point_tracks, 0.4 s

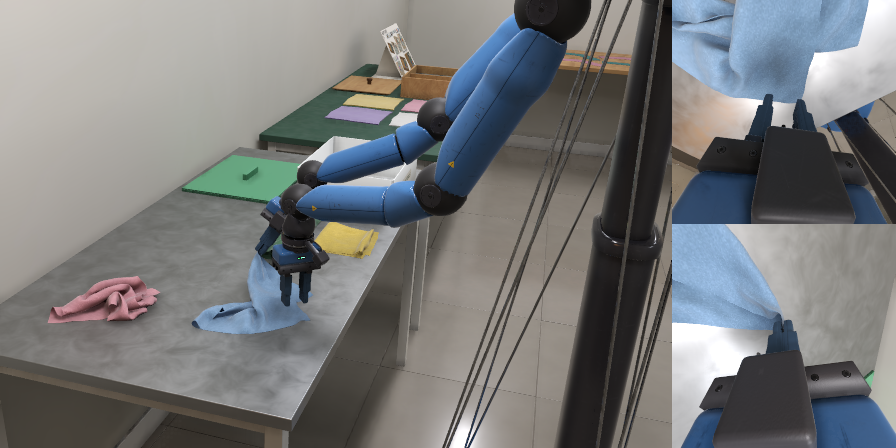R -180 57 1778, -56 76 33, -79 -61 5, 2. L -90 160 1579, -7 92 39, 90 -11 42, 31. Base. Camera 1612, 4 -92 -38
0: (288.2, 208.7, 1.739)
1: (265.2, 248.9, 1.778)
2: (258.0, 243.3, 1.779)
10: (296.3, 246.4, 1.532)
11: (304.6, 294.5, 1.589)
12: (282.7, 298.1, 1.568)
base: (0.000, 0.000, 0.000)

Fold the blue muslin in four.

0: (288.1, 208.8, 1.739)
1: (265.6, 249.4, 1.778)
2: (257.4, 243.0, 1.779)
10: (299.7, 249.6, 1.540)
11: (309.0, 297.3, 1.597)
12: (287.7, 301.8, 1.574)
